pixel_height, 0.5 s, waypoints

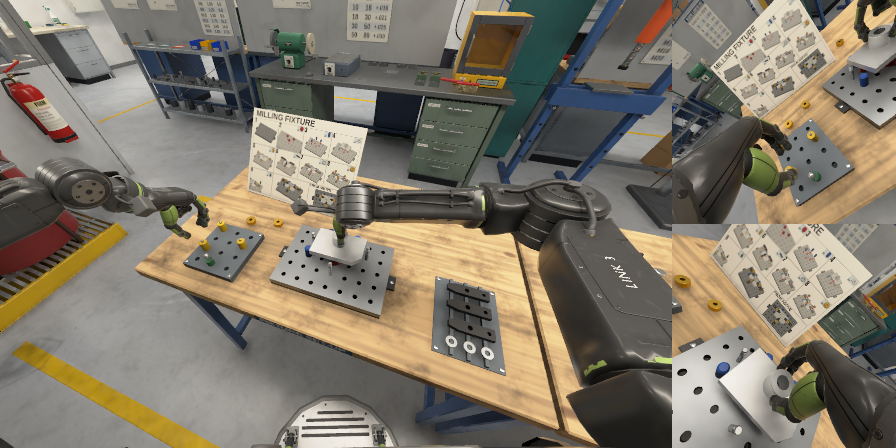R 13 465 402, -5 100 -1, 4 2 100, 33, tips 15 23 124, 24 72 125, 6 70 125, -10 42 56, -22 42 51. L -342 409 378, 0 100 -1, -40 -1 -91, 27, tips 15 -26 124, 24 -68 125, 6 -68 125, -10 -41 66, -22 -39 60. Base. Head -1 46. Camera 570, 0 72 69, 100 0 0

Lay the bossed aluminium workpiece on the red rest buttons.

R340237095501500499485t503530490i498485496m500486495r500500500l501499501 L193227161500499500501t500500500i500500500m500500500r500500500l500500500 B500500500
